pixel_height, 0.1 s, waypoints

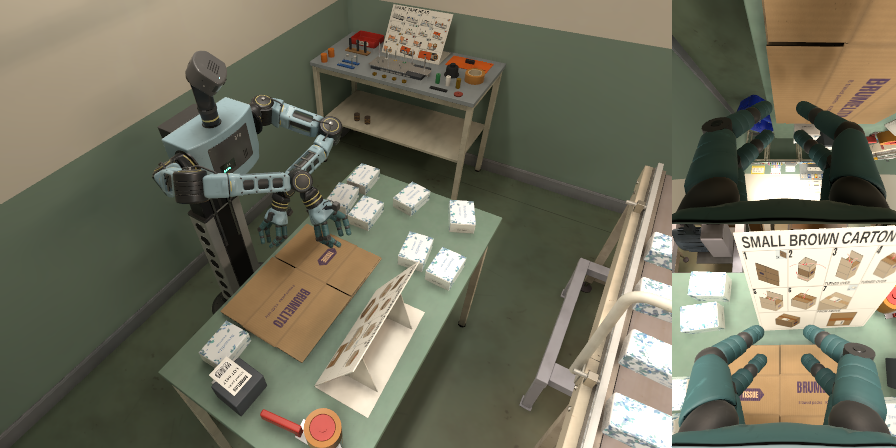R -52 1001 913, 48 82 -32, -55 0 -83, 40, tips 19 -28 131, 19 28 131, -19 28 131, -19 -28 131. L -321 1206 1092, -32 82 -48, 83 0 -55, 24, tips 19 20 131, 19 -20 131, -19 -20 131, -19 19 131. Base. Camera 1338, -4 72 70, 100 6 0

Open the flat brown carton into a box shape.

R338242316500500500499t500500500i500500500m500500500r500500500 L270243121500501500499t500500500i500500500m500500500r500500500 B500501500
